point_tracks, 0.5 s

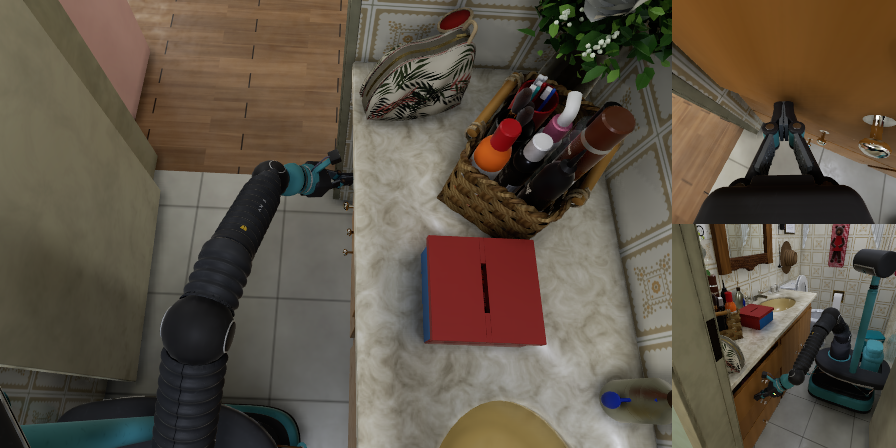R 30 -110 1146, 72 -7 69, 39 86 -32, 0. Camera 1062, 4 -36 -93
0: (310.0, 178.3, 1.063)
1: (345.6, 174.9, 1.149)
2: (348.8, 181.7, 1.142)

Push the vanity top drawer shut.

0: (318.9, 178.4, 1.063)
1: (353.9, 175.0, 1.149)
2: (357.2, 181.9, 1.142)
